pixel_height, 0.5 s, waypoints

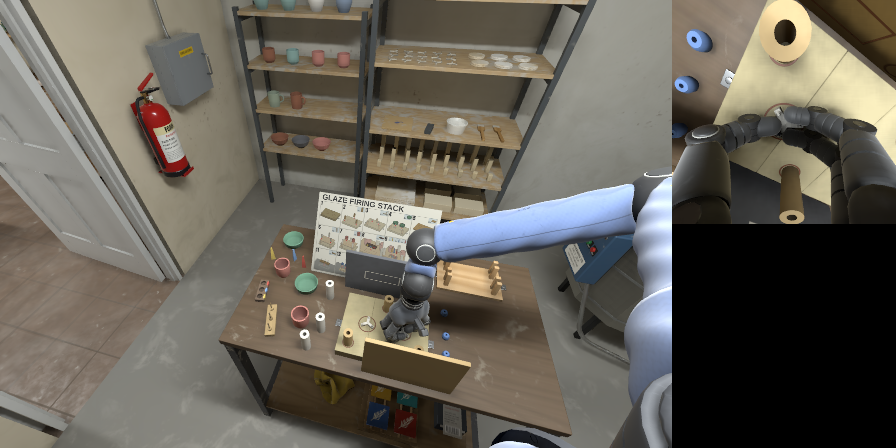R 201 870 441, 1 100 1, -97 2 -25, 1, tips 0 -15 159, 15 9 160, -15 9 160. Base. Camera 905, 0 68 73, 100 0 0

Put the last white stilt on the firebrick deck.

R402331035500500500508t500495500i500505500m500505500 B500500500
